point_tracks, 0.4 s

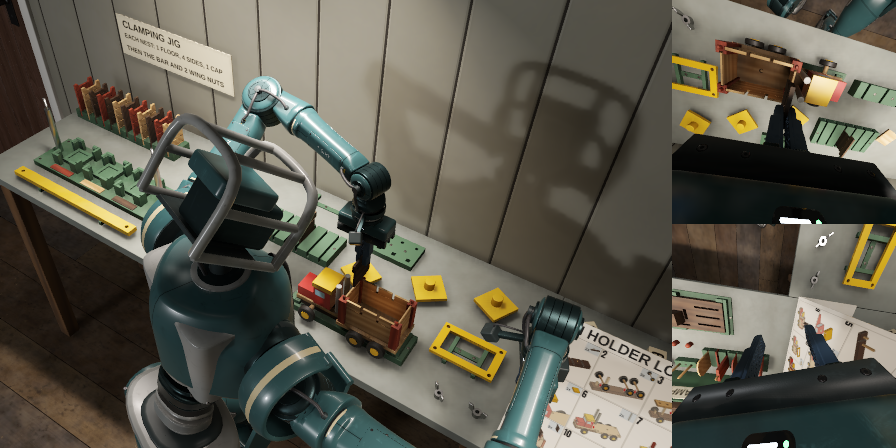R 321 294 1080, -3 72 69, 18 -67 72, 56. L 58 71 1345, -4 73 68, -85 -38 36, 4. Base. Camera 1983, 4 -73 -68
0: (540.5, 354.0, 0.998)
1: (523.3, 414.7, 1.053)
2: (521.8, 375.9, 1.108)
10: (366.4, 214.8, 1.263)
11: (357.4, 254.2, 1.349)
12: (367.2, 258.8, 1.341)
base: (0.000, 0.000, 0.000)

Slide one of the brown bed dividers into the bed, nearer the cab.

0: (540.6, 354.0, 0.998)
1: (523.2, 414.6, 1.053)
2: (521.8, 375.8, 1.108)
10: (375.9, 232.7, 1.255)
11: (367.0, 271.7, 1.340)
12: (375.3, 275.5, 1.333)
